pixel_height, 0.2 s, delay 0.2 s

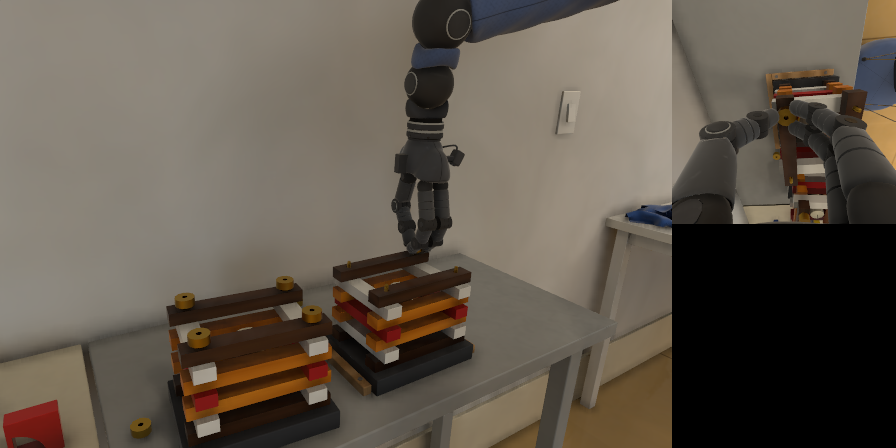R 147 278 787, -1 100 1, 40 1 -92, 12, tips 0 -18 176, 15 16 177, -15 17 177. Base. Camera 456, 1 31 95, 100 -2 0

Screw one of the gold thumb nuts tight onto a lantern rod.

R415238178499588500488t500511496i500495499m500494498 B500500500
